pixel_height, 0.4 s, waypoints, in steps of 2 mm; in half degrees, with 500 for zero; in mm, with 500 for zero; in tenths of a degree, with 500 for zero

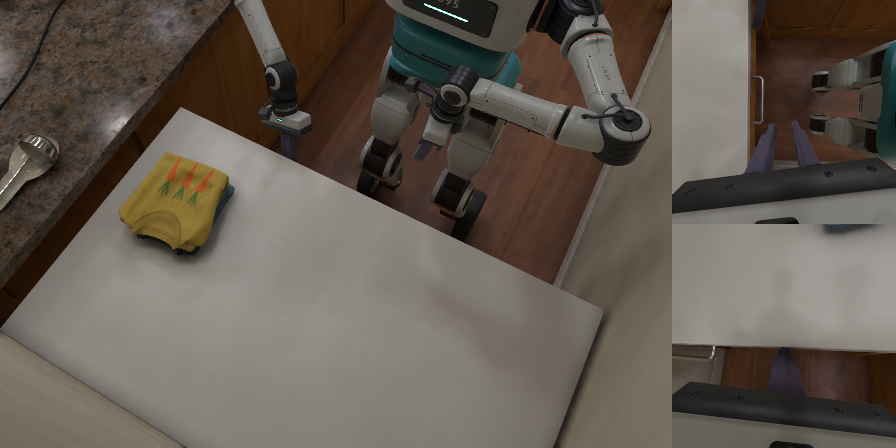R -123 1385 837, 5 87 -49, -79 33 52, 0. L 194 1190 772, -15 98 9, 33 -3 94, 28. Base. Camera 2121, 0 90 44, 100 0 0

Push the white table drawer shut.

R289170368500500500501 B500500500
